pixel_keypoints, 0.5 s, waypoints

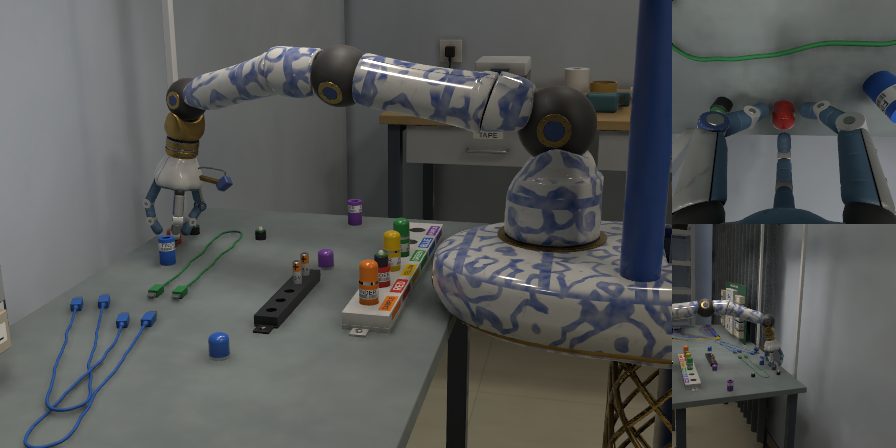R -304 12 1642, -17 93 34, -71 13 -70, 41, tips 0 -28 146, 25 14 147, -24 14 147. Base. Camera 489, -2 -96 -28

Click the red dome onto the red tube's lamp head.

R345424502347512498327516505t500508500i493495500m507496499 B500500500
